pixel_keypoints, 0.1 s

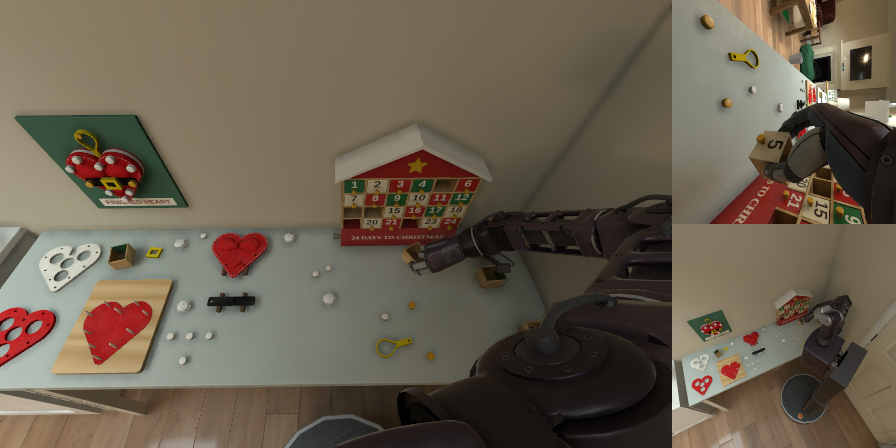R 209 89 724, -30 13 95, -85 42 -32, 41, tips 13 11 104, 20 65 105, 5 65 105, -8 35 48, -18 35 43. Base. Head -26 52. Camera 1521, 0 -62 -79

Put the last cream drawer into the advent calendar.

R630526431607524441589532455t501519496i499490498m501490497r499501499l500500500 B500500500 E501500
